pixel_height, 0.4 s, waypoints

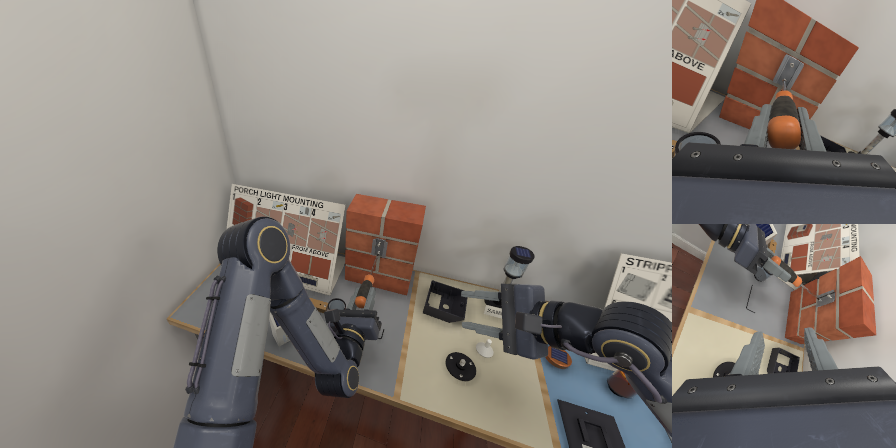R 259 460 347, -52 58 62, 5 -71 70, 48. L 74 582 489, 32 0 95, 88 -36 -30, 29. Base. Camera 746, 0 59 81, 100 0 0

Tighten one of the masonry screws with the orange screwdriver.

R469309285500500500500 L364292164534500598471 B500500500
